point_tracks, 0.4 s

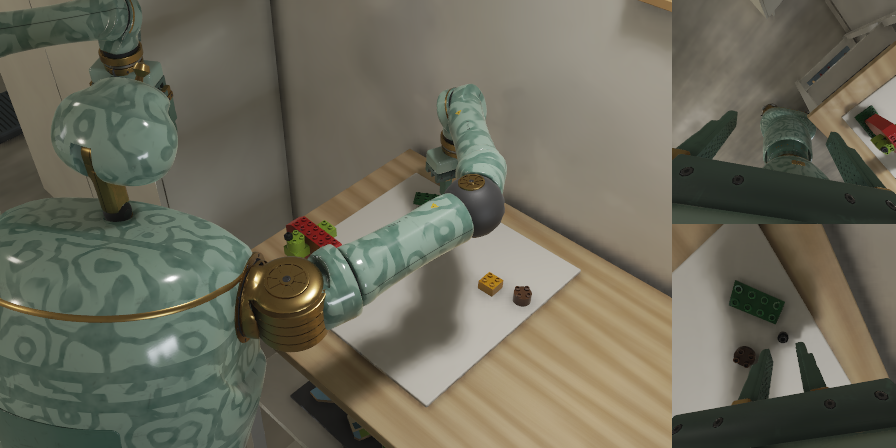R 231 -49 1538, 4 74 67, 92 -29 26, 30. L -341 -171 1376, 4 74 67, 97 14 -21, 110. Base. Camera 1822, -4 -74 -67
0: (457.8, 147.7, 1.458)
1: (442.7, 201.1, 1.532)
2: (465.3, 193.9, 1.544)
10: (123.4, 64.0, 1.295)
11: (173.3, 128.7, 1.362)
12: (104.7, 120.3, 1.389)
base: (0.000, 0.000, 0.000)

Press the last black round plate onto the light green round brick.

0: (457.3, 149.3, 1.460)
1: (442.4, 202.5, 1.534)
2: (465.0, 195.3, 1.546)
10: (123.4, 64.1, 1.295)
11: (173.3, 128.7, 1.362)
12: (104.7, 120.4, 1.390)
